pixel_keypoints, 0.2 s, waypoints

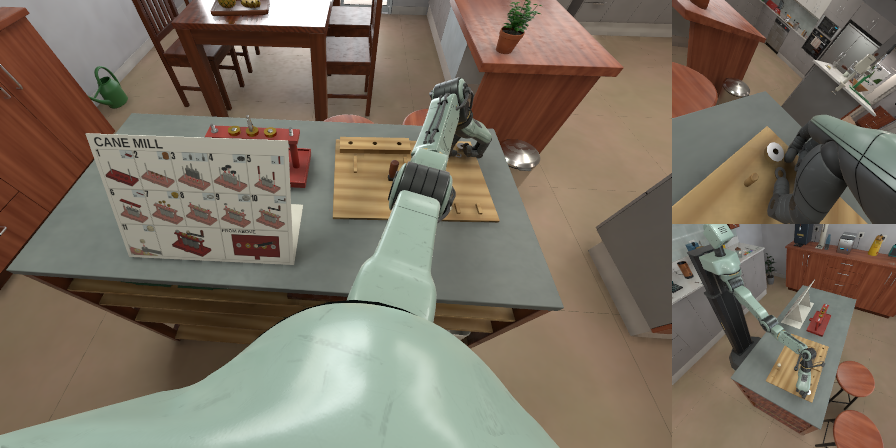R 403 -221 900, 0 56 83, 99 -13 8, 14, tips 22 33 128, 23 80 131, 8 52 89, -14 48 80. Base. Head 11 56. Camera 633, 0 -56 -83

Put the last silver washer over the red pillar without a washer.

R636352506618400506625399505t500501500i500498500m500500499r500500499 B500500500 E498499
